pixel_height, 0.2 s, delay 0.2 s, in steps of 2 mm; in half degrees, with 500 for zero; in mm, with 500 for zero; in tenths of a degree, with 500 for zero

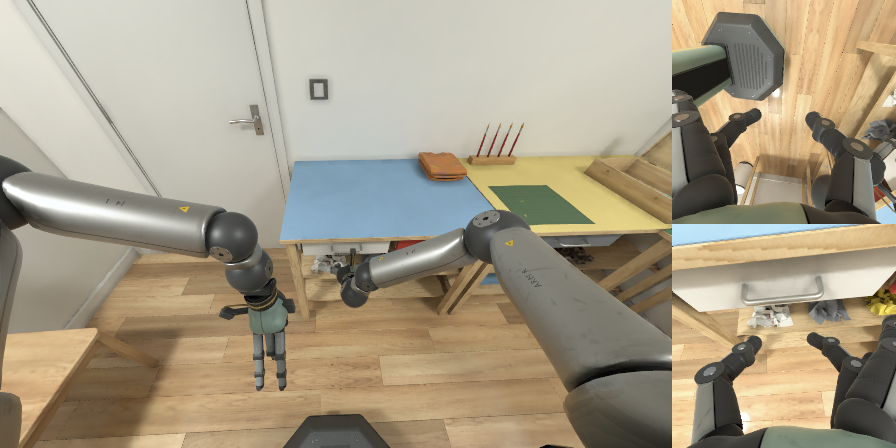R 46 693 501, -2 59 80, 100 0 2, 53, tips 0 -36 145, 23 102 129, 0 35 147, -23 99 132. L -128 554 202, 9 99 -11, -2 11 99, 52, tips 0 35 145, 23 -100 131, 0 -34 147, -23 -102 129. Base. Camera 1409, 0 69 73, 100 0 0

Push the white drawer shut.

R352272367489503503536t500480500i500500500m500518500r500504496 L280334428500500500536t500520500i500497497m500482500r500500500 B500500500
